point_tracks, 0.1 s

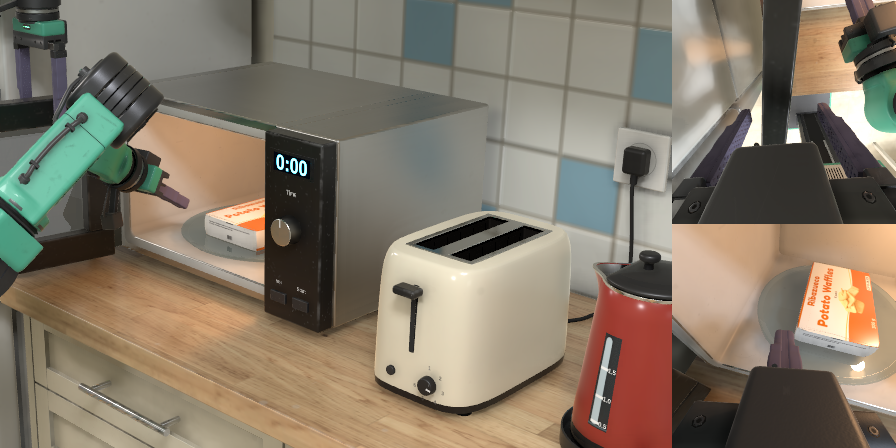R -253 -37 1813, 42 29 86, 86 19 -48, 0. L -450 -176 1720, -3 95 31, 74 23 -63, 80. Camera 604, 3 -95 -31
0: (136.6, 176.0, 1.710)
1: (174.0, 199.1, 1.818)
2: (183.8, 201.3, 1.808)
10: (37.7, 29.7, 1.682)
11: (61.1, 113.6, 1.688)
12: (23.7, 102.9, 1.751)

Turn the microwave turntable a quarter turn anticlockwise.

0: (136.2, 181.2, 1.732)
1: (173.5, 200.7, 1.842)
2: (183.4, 202.8, 1.832)
10: (37.6, 29.7, 1.682)
11: (61.1, 113.6, 1.688)
12: (23.7, 102.9, 1.751)
